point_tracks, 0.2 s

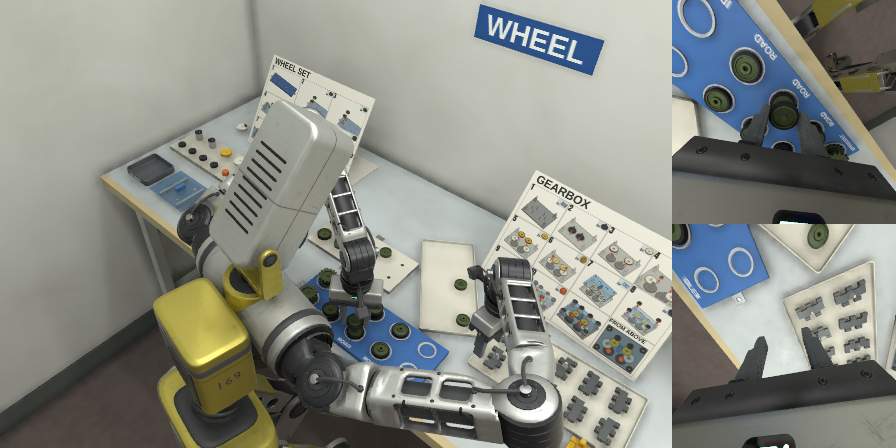R 312 244 1095, 0 73 68, 78 -43 46, 48. L 44 215 1206, 0 73 68, -99 -9 10, 39. Base. Camera 1045, 0 -73 -68
0: (500.0, 305.3, 1.013)
1: (476.6, 351.2, 1.079)
2: (498.1, 333.4, 1.111)
10: (355.7, 283.7, 1.125)
11: (341.4, 317.2, 1.209)
12: (367.3, 320.0, 1.204)
base: (0.000, 0.000, 0.000)

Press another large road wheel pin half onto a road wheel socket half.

0: (500.0, 305.3, 1.013)
1: (476.6, 351.1, 1.079)
2: (498.1, 333.3, 1.111)
10: (355.8, 285.1, 1.128)
11: (343.8, 318.7, 1.212)
12: (365.2, 321.0, 1.207)
